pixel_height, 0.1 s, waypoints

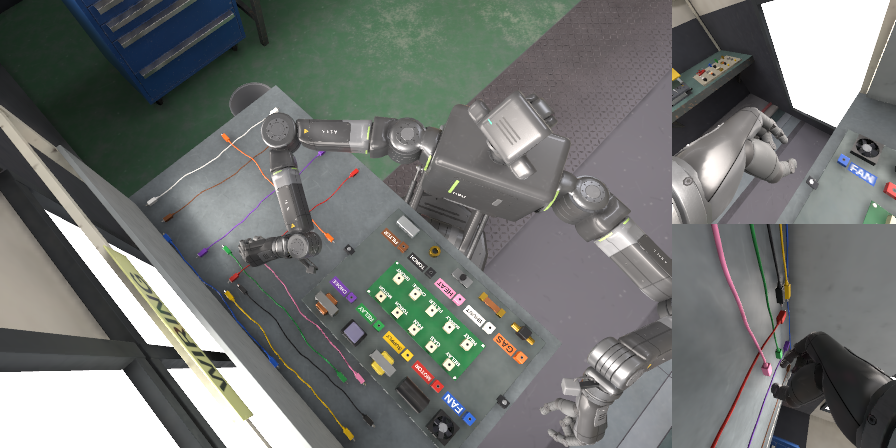R -265 1131 338, -51 61 60, -76 0 -65, 16, tips 14 25 124, 15 68 126, 6 43 74, -10 40 66, -22 40 59. L 452 961 -115, -33 94 -8, -22 0 98, 15, tips 15 -26 125, 15 -68 126, 6 -43 74, -10 -40 66, -21 -39 59. Base. Camera 1169, -1 94 33, 100 1 0

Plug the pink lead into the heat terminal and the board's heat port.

R250245026500500500499t500500500i499500500m500500500r500500500l500500500 L549421208501501500499t500500500i499499500m500500500r500500500l500500500 B500500500
